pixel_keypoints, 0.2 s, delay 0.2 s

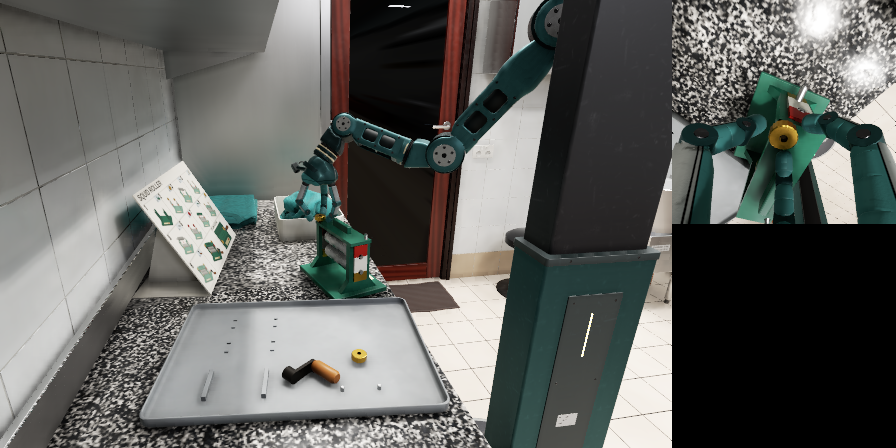R -42 -24 1128, 0 94 34, 94 -12 33, 41, tips 0 -29 152, 25 15 152, -24 14 152. Base. Camera 1358, 1 -94 -33

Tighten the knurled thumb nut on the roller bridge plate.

R483421501478491483489480518t500499500i501500500m497502501 B500500500
